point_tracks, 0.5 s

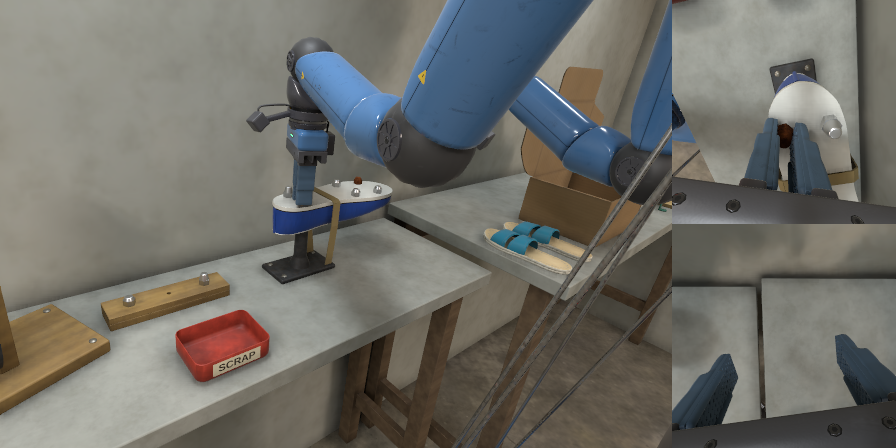R 262 -145 991, -29 61 74, 69 -40 60, 94. L -60 -50 767, -10 91 40, -30 -41 86, 15. Camera 431, 10 -91 -40
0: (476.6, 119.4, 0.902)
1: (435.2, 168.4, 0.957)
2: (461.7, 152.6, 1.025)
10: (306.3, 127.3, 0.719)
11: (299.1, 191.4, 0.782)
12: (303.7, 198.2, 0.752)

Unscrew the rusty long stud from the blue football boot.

0: (476.4, 119.5, 0.903)
1: (435.1, 168.5, 0.958)
2: (461.6, 152.7, 1.026)
10: (306.1, 127.4, 0.719)
11: (295.8, 193.9, 0.769)
12: (306.7, 195.7, 0.766)
